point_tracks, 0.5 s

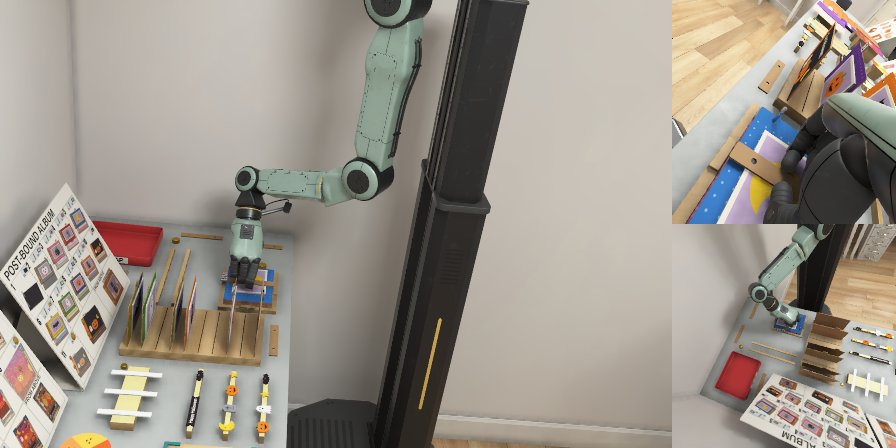R -222 153 1932, -12 88 46, 1 46 -89, 5, tips 22 37 129, 24 71 131, 8 53 83, -13 48 73. Base. Camera 1071, 12 -88 -46
0: (251.6, 241.8, 1.877)
1: (248.8, 279.9, 1.943)
2: (247.9, 285.1, 1.921)
3: (0.022, 0.037, 0.129)
4: (0.024, 0.071, 0.131)
5: (0.008, 0.053, 0.083)
6: (-0.013, 0.048, 0.073)
base: (0.000, 0.000, 0.000)

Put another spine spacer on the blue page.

0: (251.5, 238.9, 1.870)
1: (248.6, 278.1, 1.933)
2: (247.9, 282.2, 1.915)
3: (0.023, 0.044, 0.127)
4: (0.025, 0.065, 0.129)
5: (0.008, 0.053, 0.077)
6: (-0.014, 0.050, 0.069)
